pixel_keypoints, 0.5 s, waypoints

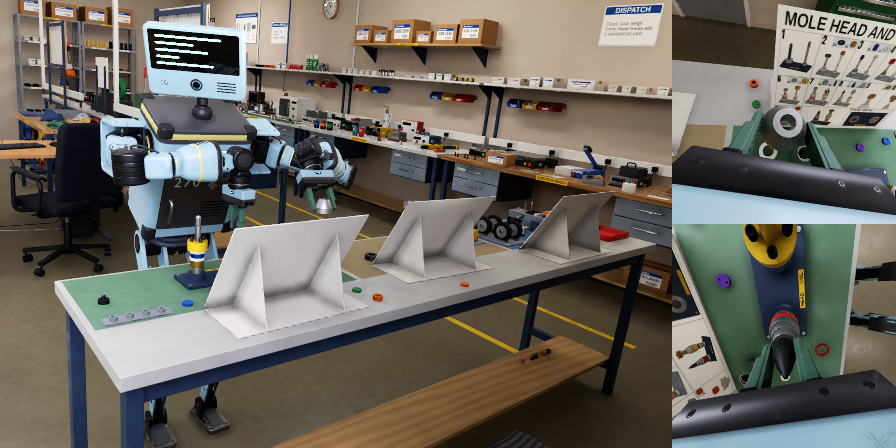R -303 6 1692, -8 97 25, -69 -23 68, 28. L -39 -53 1691, 25 89 -39, -88 4 -47, 57. Base. Camera 1438, 9 -96 -25

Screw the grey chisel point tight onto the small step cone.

R403445501408506497396499503 L478423500477473501497472499 B500500500
